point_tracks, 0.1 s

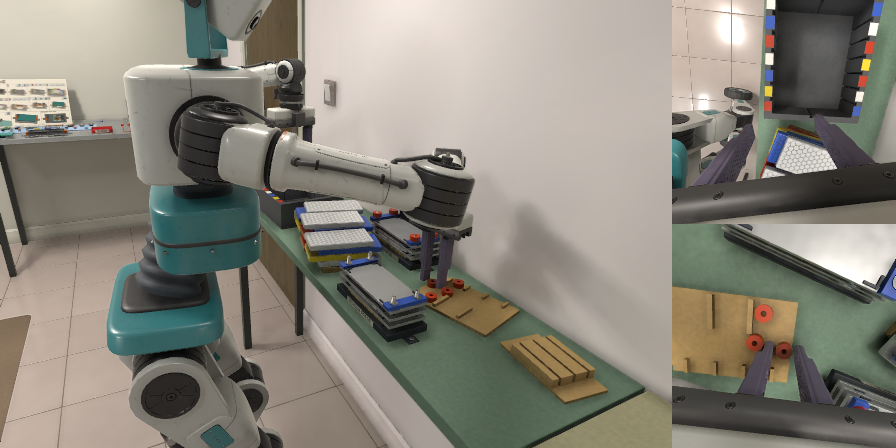R 215 120 987, -2 93 37, -65 -29 70, 33. L -125 -160 1260, -3 93 37, 77 -22 60, 91. Base. Camera 500, 2 -93 -37
0: (438.1, 227.1, 0.943)
1: (441.9, 281.8, 0.969)
2: (422.8, 272.8, 1.006)
10: (290.4, 123.8, 1.216)
11: (306.6, 163.9, 1.294)
12: (274.2, 169.6, 1.227)
base: (0.000, 0.000, 0.000)

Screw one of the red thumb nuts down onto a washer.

0: (437.8, 228.9, 0.945)
1: (441.8, 283.5, 0.970)
2: (422.6, 274.4, 1.008)
